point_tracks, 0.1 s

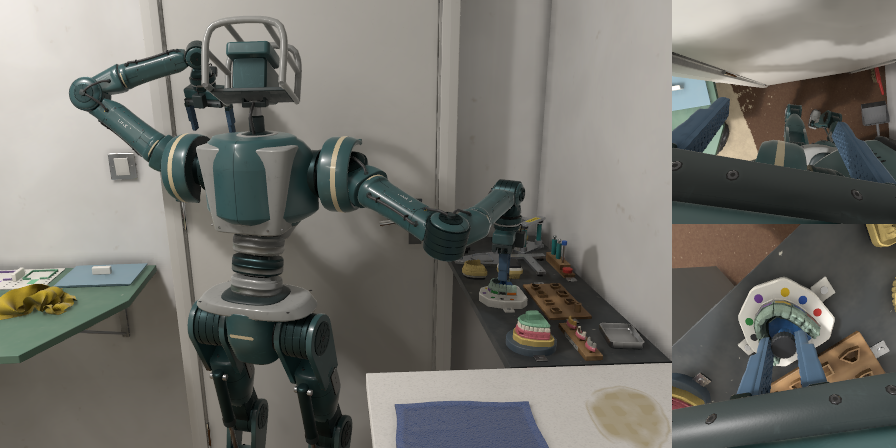R 421 124 1470, 3 96 29, 42 -28 86, 24. L -345 -271 1648, 8 82 57, 93 14 -33, 110. Base. Camera 632, -3 -96 -29
0: (505.5, 226.9, 1.435)
1: (501.4, 275.6, 1.451)
2: (504.4, 269.5, 1.489)
10: (203.5, 86.0, 1.579)
11: (232.6, 128.6, 1.626)
12: (192.7, 124.5, 1.669)
base: (0.000, 0.000, 0.000)

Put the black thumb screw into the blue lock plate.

0: (505.8, 227.2, 1.436)
1: (500.5, 273.8, 1.465)
2: (505.8, 271.8, 1.476)
10: (203.7, 86.0, 1.579)
11: (232.8, 128.6, 1.626)
12: (192.9, 124.5, 1.669)
